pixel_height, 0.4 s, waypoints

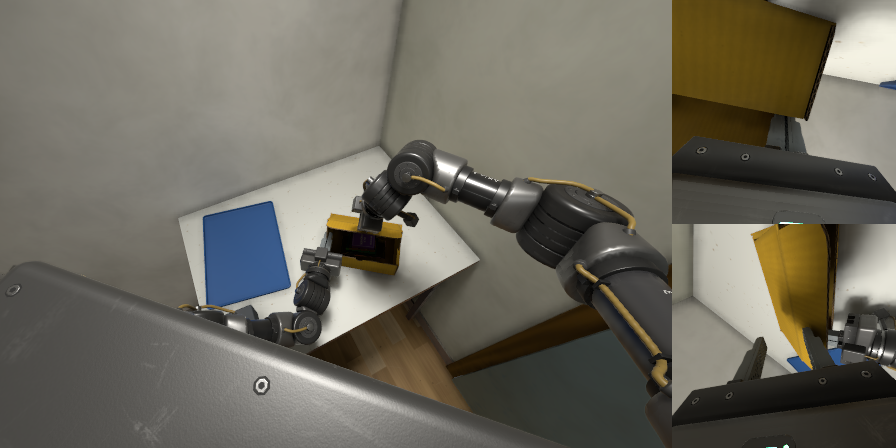R 73 601 435, -11 90 43, -17 41 -90, 51. L -24 734 449, 18 16 97, -98 0 18, 2. Base. Head 18 56. Camera 826, 0 83 56, 100 0 0

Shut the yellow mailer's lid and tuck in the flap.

R361226188500500500501 L328236091499500501498 B500500500 E499500
